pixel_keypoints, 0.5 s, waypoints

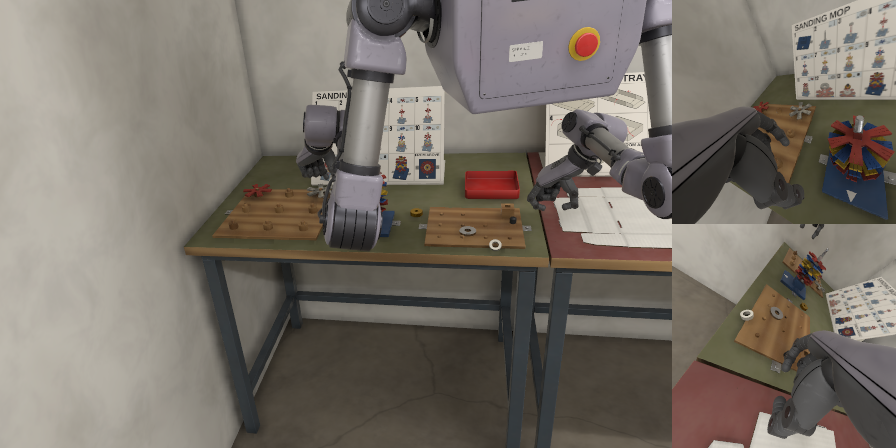R 533 -35 1323, 22 84 50, -87 -6 49, 20, tips 16 22 109, 23 71 110, 5 43 74, -11 40 66, -27 38 60. L -16 -109 1357, 31 78 54, 52 34 -79, 37, tips 15 -11 124, 24 -82 126, 5 -44 74, -11 -40 66, -27 -38 59. Base. Camera 1494, -10 -88 -47

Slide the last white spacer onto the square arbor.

R714413499724479499707477499t500500500i500500500m500500500r500500500l500500500 L477372499499440497486429501t500501500i500499500m500500499r500500500l500500500 B423559640
